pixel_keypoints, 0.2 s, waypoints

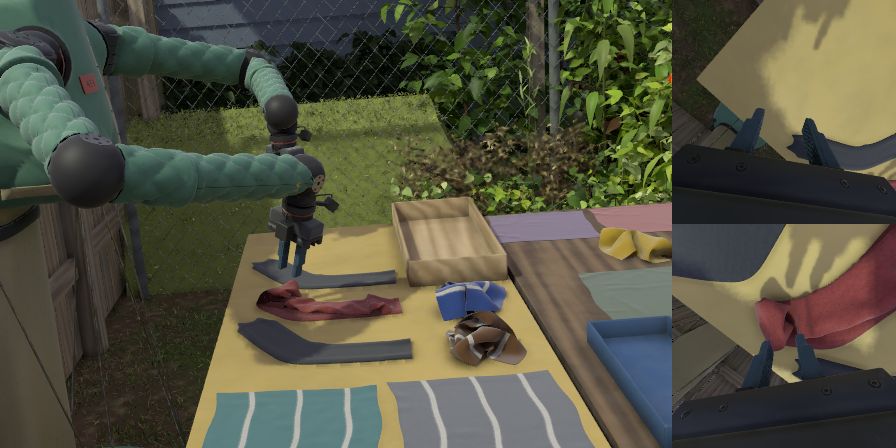R -96 90 1897, -15 89 43, 75 39 -53, 30. L -121 -80 2314, 7 96 28, 61 18 -77, 50. Base. Camera 679, -8 -96 -27

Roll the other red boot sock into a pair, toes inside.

R452481508442557504459567502 L448383500 B500500500
